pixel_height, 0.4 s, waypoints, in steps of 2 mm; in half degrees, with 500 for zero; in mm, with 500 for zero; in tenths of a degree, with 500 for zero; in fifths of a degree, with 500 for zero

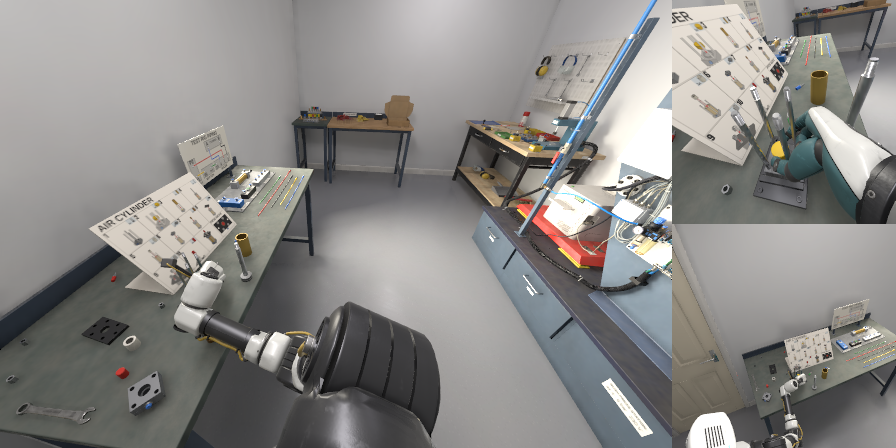R -448 583 493, -69 71 14, 19 -1 98, 14, tips 16 26 124, 15 67 125, 7 45 64, -10 43 57, -22 41 52. Base. Head -74 35. Camera 1510, 1 58 82, 100 -1 0

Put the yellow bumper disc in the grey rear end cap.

R198284455500500500486t501513497i502486496m500500499r500500500l500500500 B500500500 E500500
